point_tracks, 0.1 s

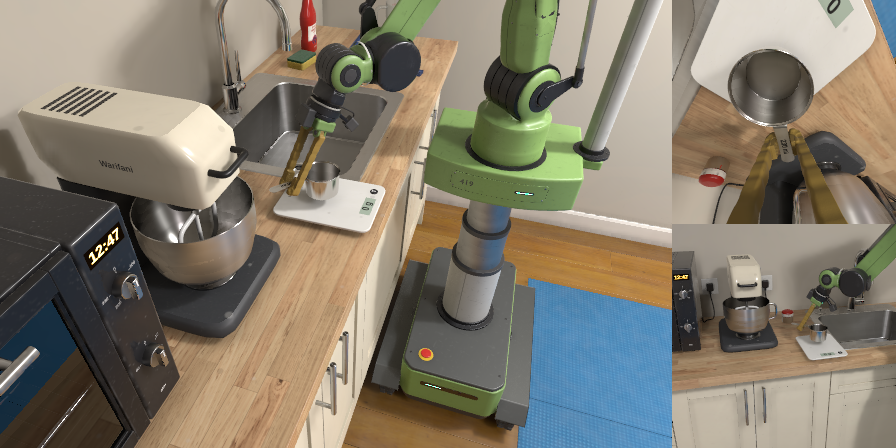R -95 -82 1038, -40 83 39, 58 56 -59, 14. Camera 1607, 0 -76 -65
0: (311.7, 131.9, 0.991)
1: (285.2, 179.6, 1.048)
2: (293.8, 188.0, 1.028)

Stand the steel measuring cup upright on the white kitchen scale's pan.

0: (311.8, 138.1, 0.999)
1: (287.3, 186.8, 1.052)
2: (292.4, 191.8, 1.040)
